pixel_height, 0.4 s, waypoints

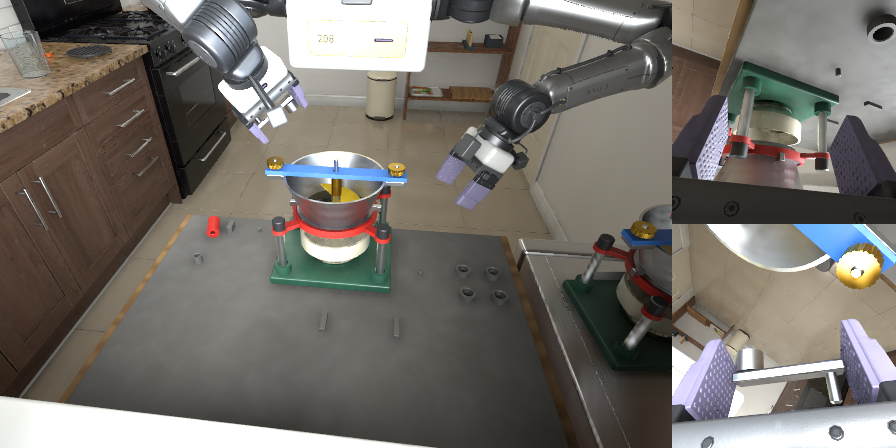R -98 267 652, 31 83 46, -73 52 -45, 80. L 225 405 641, -49 87 -10, 20 0 -98, 80. Base. Camera 549, 0 61 79, 100 0 0

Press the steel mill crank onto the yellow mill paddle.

R304125281505537536490 L455187144 B500500500
